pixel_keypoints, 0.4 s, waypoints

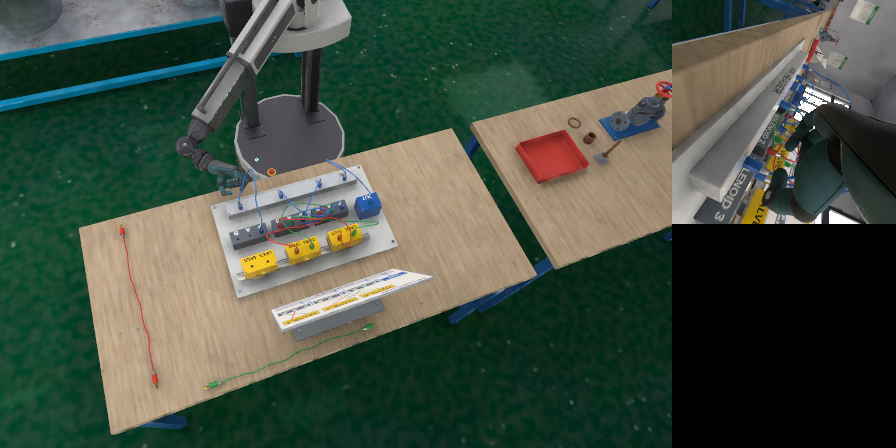R -350 -104 1559, 31 95 -5, 93 -30 23, 9, tips 18 28 104, 18 68 105, 6 36 86, -8 32 78, -18 32 70. Base. Camera 2276, 9 -43 -90

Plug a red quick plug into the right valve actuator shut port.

R385403496394451497399450496t500501500i500497499m500500500r500499499l500500500 B500500500
